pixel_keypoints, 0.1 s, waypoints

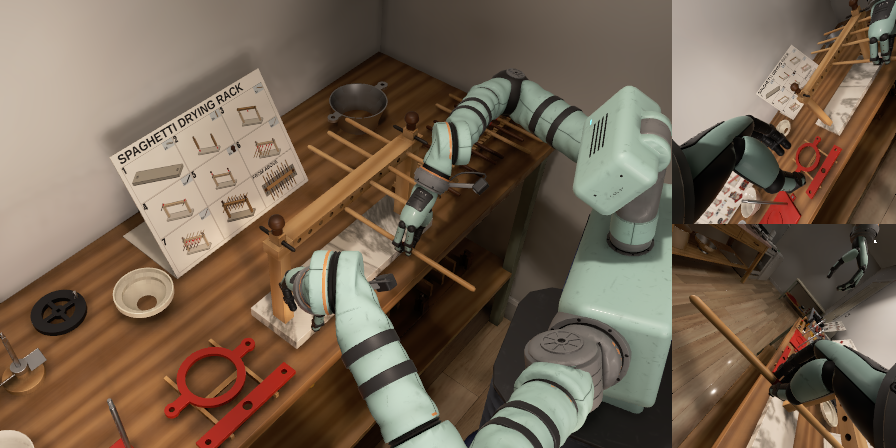R 135 40 1362, -8 74 66, -64 47 -61, 5, tips 12 32 105, 18 50 107, 4 49 107. L -42 129 1078, 0 69 72, 56 60 -58, 35, tips 12 -16 105, 18 -63 105, 4 -63 105. Base. Camera 1250, 1 -70 -72

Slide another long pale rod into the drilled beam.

R578453504571523503564531505t500509497i500496499m500495498 L468550500481651499459611501t500501500i500499500m500500500 B500500500
